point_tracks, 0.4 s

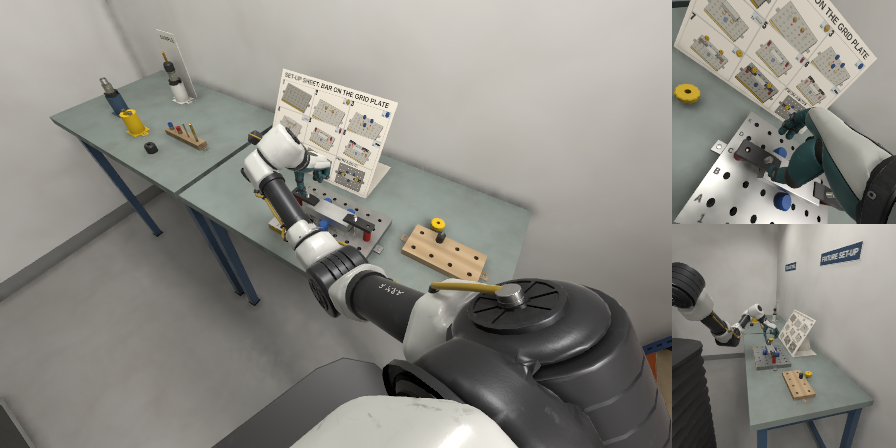R -71 -112 816, -1 64 77, 55 -64 53, 52, tips 15 13 124, 24 80 126, 7 81 126, -10 41 60, -22 41 54. Base. Head -35 50. Camera 679, 0 -64 -77
0: (306.9, 147.9, 0.723)
1: (302.0, 190.8, 0.796)
2: (317.3, 176.3, 0.835)
3: (0.015, 0.013, 0.124)
4: (0.024, 0.080, 0.126)
5: (0.007, 0.081, 0.126)
6: (-0.010, 0.041, 0.060)
7: (-0.022, 0.041, 0.054)
base: (0.000, 0.000, 0.000)
head: (-0.619, 0.879)

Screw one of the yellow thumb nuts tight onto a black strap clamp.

0: (342.5, 133.0, 0.713)
1: (334.6, 178.0, 0.787)
2: (348.6, 163.7, 0.825)
4: (0.024, 0.081, 0.126)
5: (0.007, 0.082, 0.126)
6: (-0.010, 0.041, 0.065)
7: (-0.021, 0.039, 0.059)
